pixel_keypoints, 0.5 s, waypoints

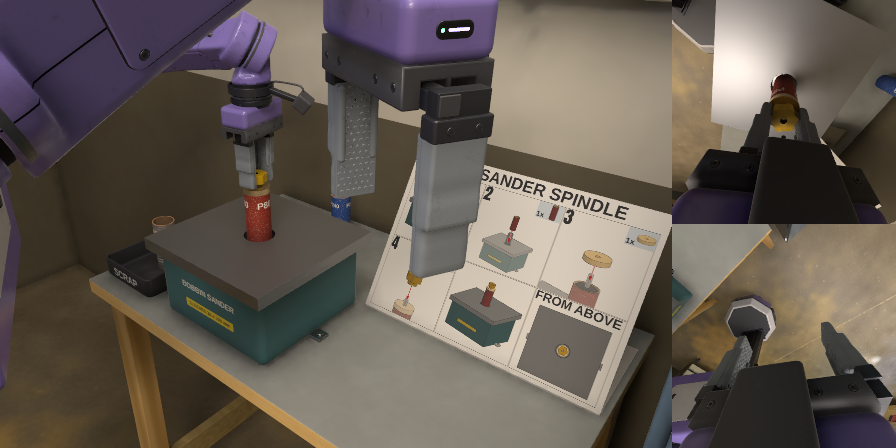R 32 -9 340, -1 89 46, 39 42 -82, 94. L -130 -78 949, -1 89 46, 52 -39 76, 33. Base. Camera 624, 1 -89 -46

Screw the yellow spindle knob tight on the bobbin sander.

R564148500 L416319500426425483414429517 B500500500
